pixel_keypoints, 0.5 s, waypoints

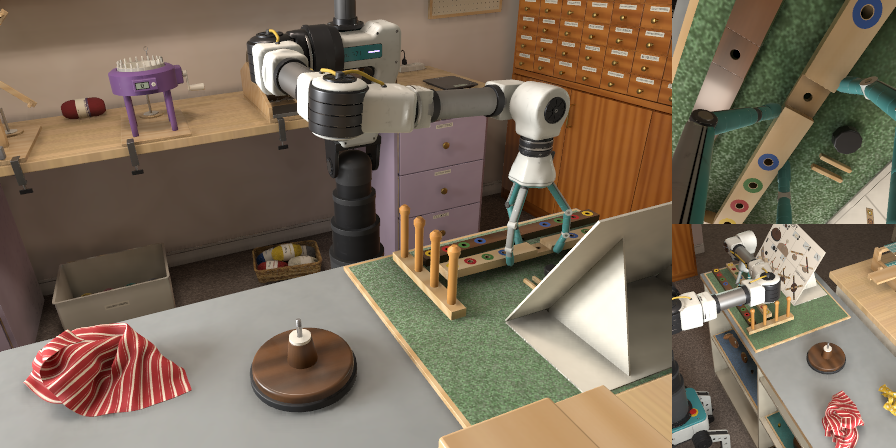R 385 45 1074, 6 89 46, 35 41 -84, 80, tips 0 -9 201, 56 33 201, -57 33 200. Base. Camera 588, -6 -89 -46

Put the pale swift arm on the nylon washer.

R693359435673437435701461442t500512495i497491500m503492500 B500501500
